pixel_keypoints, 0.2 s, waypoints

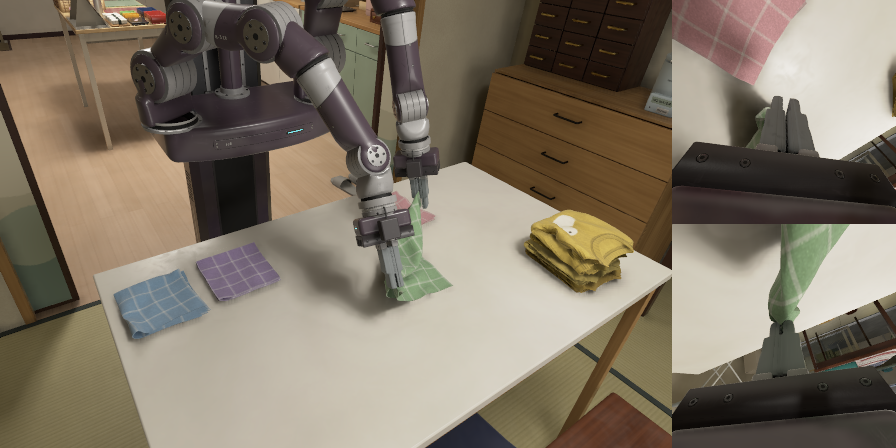R 105 102 821, 22 97 5, 96 -22 18, 2. L 199 -51 1059, 18 89 42, 93 -3 -36, 6. Base. Camera 1420, 4 -83 -56

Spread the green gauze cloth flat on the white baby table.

R535494514542591514552588511 L567400510577471513569472510 B500500500
